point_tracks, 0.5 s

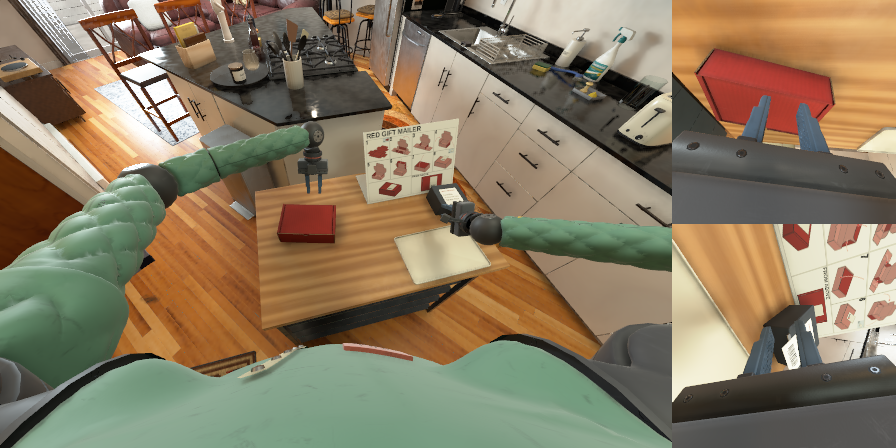R 405 -48 830, -12 -30 95, -7 -95 -31, 28. L -87 -136 898, -1 87 50, 100 2 -1, 34. Base. Head -3 54. Camera 778, 0 -58 -82
0: (465.8, 219.5, 0.717)
1: (443.6, 216.3, 0.838)
2: (444.7, 203.9, 0.823)
10: (311.9, 159.0, 0.838)
11: (319.9, 189.3, 0.898)
12: (306.5, 189.1, 0.898)
base: (0.000, 0.000, 0.000)
head: (-0.045, 0.949)

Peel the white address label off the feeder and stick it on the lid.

0: (497.1, 224.2, 0.732)
1: (470.5, 215.1, 0.848)
2: (472.7, 204.5, 0.828)
10: (312.0, 159.0, 0.838)
11: (320.0, 189.3, 0.898)
12: (306.6, 189.1, 0.898)
head: (-0.043, 0.946)
